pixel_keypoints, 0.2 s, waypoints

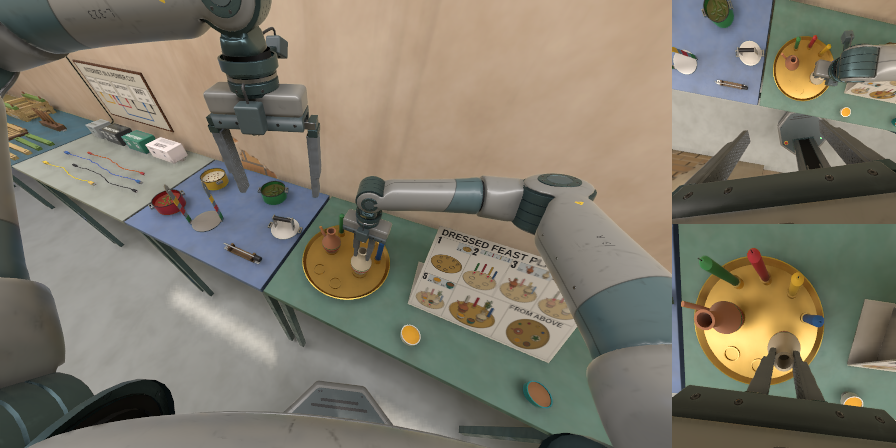R 87 99 741, 0 66 75, 90 33 -29, 30. L -107 -71 421, 0 66 75, 99 7 -7, 128. Base. Camera 739, 0 -66 -75

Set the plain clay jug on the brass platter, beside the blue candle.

R529511508519541505531548509 L427347499481446500405439500 B500500500
